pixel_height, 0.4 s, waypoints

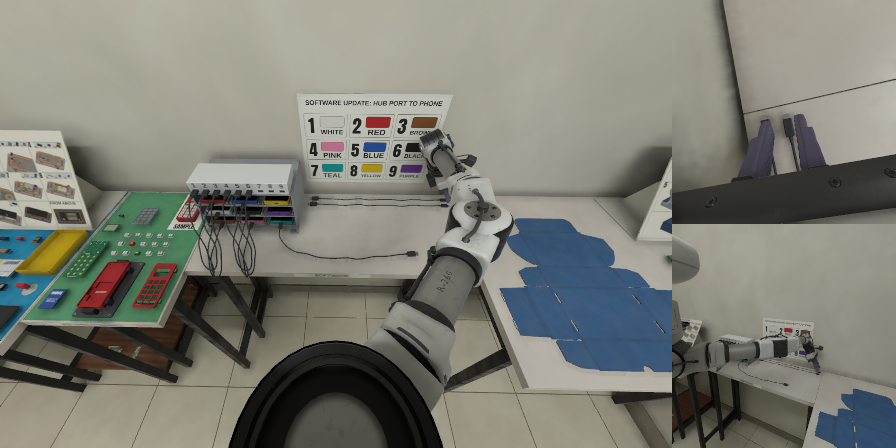R 381 563 623, 49 87 1, -3 2 -100, 24. Base. Head 0 49. Camera 614, 0 75 66, 100 0 0

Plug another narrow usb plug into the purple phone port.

R443203013499500499500 E499500
